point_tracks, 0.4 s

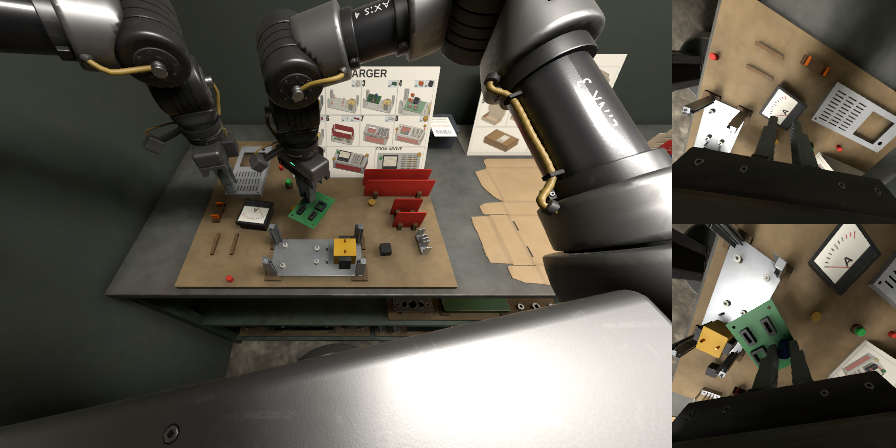R -67 -70 543, 0 57 82, -71 -58 40, 16. L -241 -94 528, 0 57 82, -26 -79 56, 19. Base. Head -11 55. Camera 544, 0 -57 -82
0: (300.2, 151.2, 0.444)
1: (311.6, 197.4, 0.535)
2: (301.4, 189.2, 0.550)
10: (205.8, 135.6, 0.429)
11: (229.8, 176.1, 0.538)
12: (229.8, 187.9, 0.517)
base: (0.000, 0.000, 0.000)
head: (-0.192, 0.960)

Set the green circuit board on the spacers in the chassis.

0: (295.5, 168.8, 0.417)
1: (303.5, 213.3, 0.510)
2: (302.6, 206.4, 0.521)
10: (205.9, 135.8, 0.430)
11: (229.9, 176.2, 0.539)
12: (229.9, 188.1, 0.517)
